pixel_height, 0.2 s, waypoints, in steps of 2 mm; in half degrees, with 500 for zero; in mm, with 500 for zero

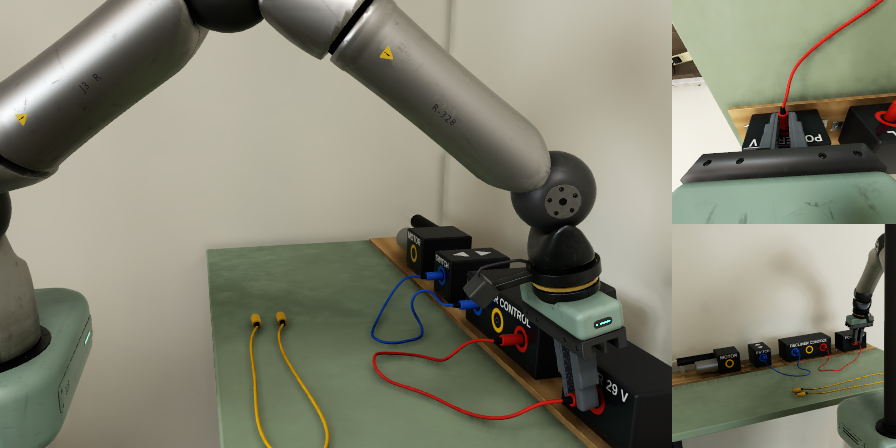R 258 322 590, 23 97 6, -22 -1 98, 13. Camera 1160, 0 23 97, 100 0 0

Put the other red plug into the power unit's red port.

R578391419500500501487
